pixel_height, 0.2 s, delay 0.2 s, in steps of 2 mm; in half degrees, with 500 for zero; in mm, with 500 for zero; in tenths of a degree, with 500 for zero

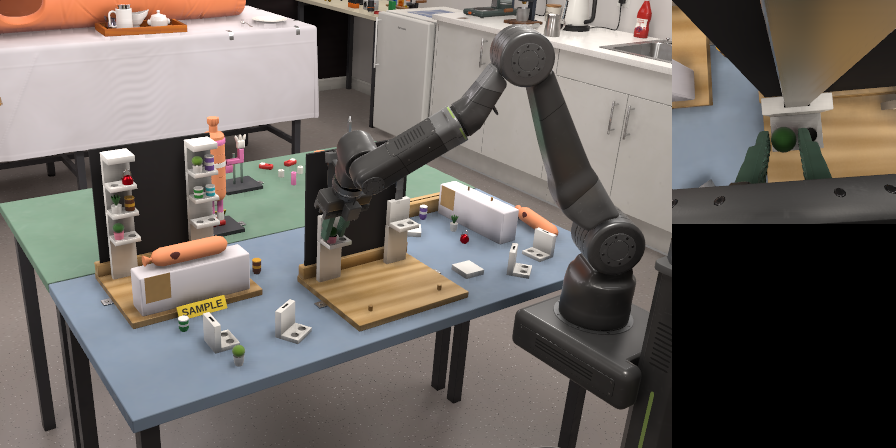R 14 696 1554, -20 92 32, 84 0 54, 28. Base. Camera 1607, 1 40 92, 100 -3 0

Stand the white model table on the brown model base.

R350224467500500500500 B500500500
